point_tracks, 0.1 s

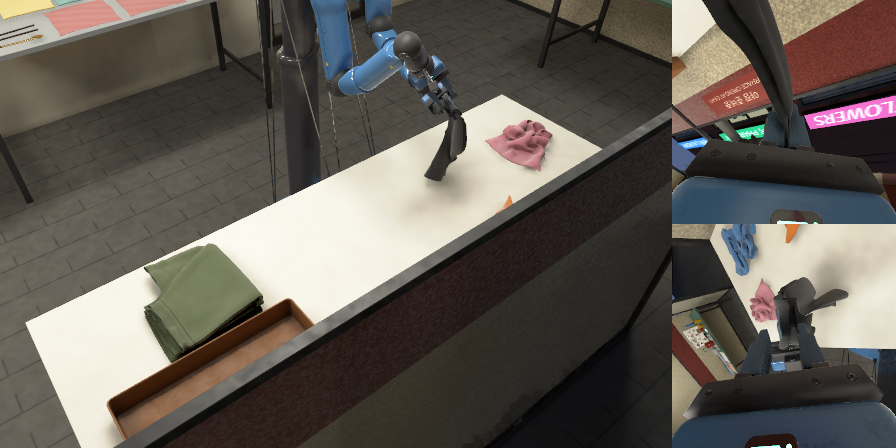R 314 -375 1674, 56 43 71, -74 64 20, 38. L 357 -334 1721, 37 64 -67, 75 -63 -19, 8. Base. Camera 1246, 0 -72 -69
0: (423.8, 69.3, 1.589)
1: (450.2, 87.7, 1.668)
2: (434.8, 101.5, 1.680)
10: (434.4, 92.4, 1.801)
11: (457.7, 108.8, 1.718)
12: (450.3, 115.1, 1.724)
base: (0.000, 0.000, 0.000)

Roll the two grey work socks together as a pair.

0: (416.4, 70.7, 1.581)
1: (445.7, 86.0, 1.657)
2: (428.7, 102.5, 1.673)
10: (434.3, 92.3, 1.801)
11: (456.5, 109.7, 1.719)
12: (451.2, 114.2, 1.723)
